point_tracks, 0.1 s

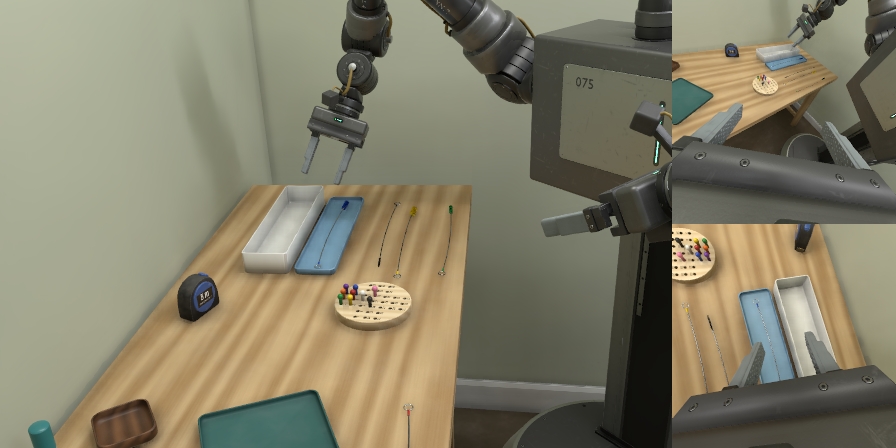R -28 -100 1409, -34 94 0, -93 -34 14, 57. L 294 -16 825, -41 13 90, 84 -32 43, 110. Camera 650, -8 -90 -42
0: (341.6, 115.0, 1.409)
1: (339.2, 178.5, 1.404)
2: (303.0, 165.8, 1.414)
10: (676.4, 191.1, 0.717)
11: (626.6, 191.7, 0.853)
12: (548.9, 227.1, 0.797)

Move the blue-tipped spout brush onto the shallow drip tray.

done
